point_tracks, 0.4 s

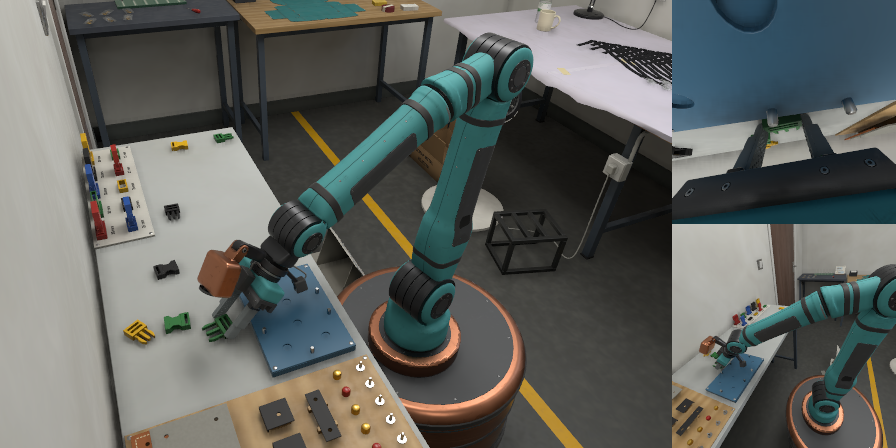R -207 185 1009, -61 79 12, 55 52 -65, 47. Base. Camera 1632, 4 -80 -60
0: (262.7, 271.8, 0.995)
1: (217.6, 310.3, 1.031)
2: (232.5, 333.1, 0.988)
base: (0.000, 0.000, 0.000)

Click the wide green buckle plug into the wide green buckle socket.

0: (261.3, 267.3, 0.989)
1: (217.4, 307.0, 1.024)
2: (229.2, 326.6, 0.987)
